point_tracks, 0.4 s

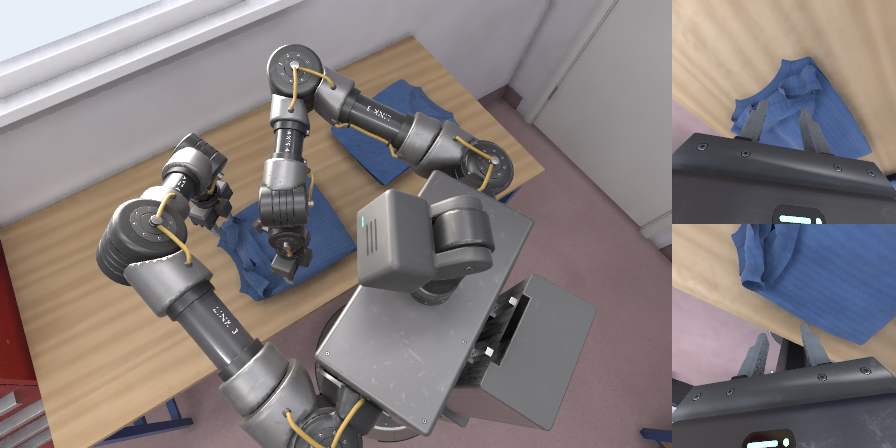R -100 111 925, -2 51 86, 35 -81 48, 45. L -290 0 979, 3 50 86, 35 -81 46, 45. Base. Camera 1021, -2 -41 -91
0: (289.4, 246.4, 0.822)
1: (288.3, 280.6, 0.910)
2: (298.9, 257.5, 0.941)
10: (206.8, 196.8, 0.875)
11: (227.9, 213.1, 0.994)
12: (215.6, 233.6, 0.964)
base: (0.000, 0.000, 0.000)

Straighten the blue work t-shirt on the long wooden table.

0: (302.2, 243.0, 0.824)
1: (297.0, 277.3, 0.911)
2: (310.4, 255.9, 0.942)
10: (214.9, 198.7, 0.873)
11: (233.3, 216.1, 0.991)
12: (218.2, 235.2, 0.960)
